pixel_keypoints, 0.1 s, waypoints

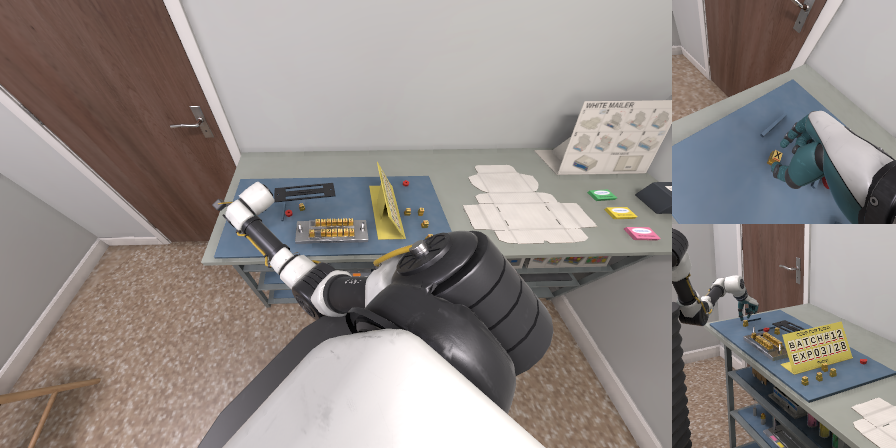R -297 -21 816, -17 64 75, -34 -75 57, 14, tips 15 26 124, 15 68 125, 7 43 74, -10 40 66, -21 39 60. Base. Head -46 53. Camera 1548, 0 -60 -80

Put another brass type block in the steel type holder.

R414453498419497495418483502t500500500i500500500m499500500r500501499l500500500 B501500500 E501500
